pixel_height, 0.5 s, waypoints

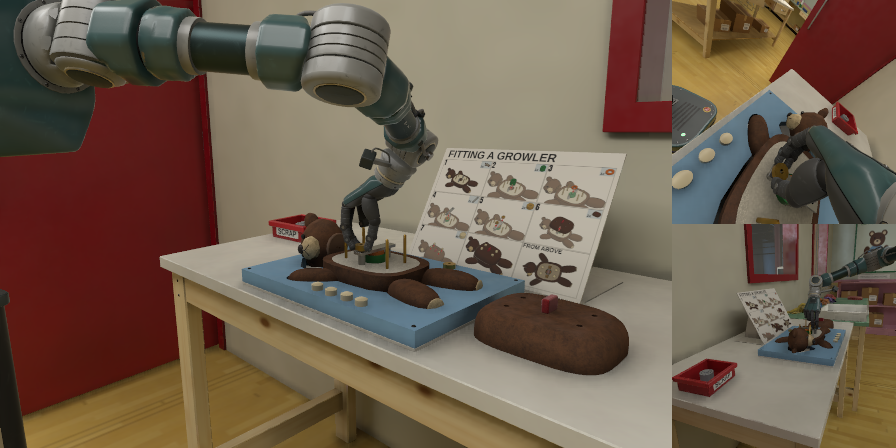R 44 237 964, -1 100 -3, -74 1 67, 16, tips 16 31 124, 24 61 125, 7 64 125, -10 42 56, -22 41 51. Base. Camera 308, 0 20 98, 100 2 0

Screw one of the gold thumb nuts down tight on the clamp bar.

R360243070501592498485t502520493i498490497m500490496r499501499l500500500 B500500500
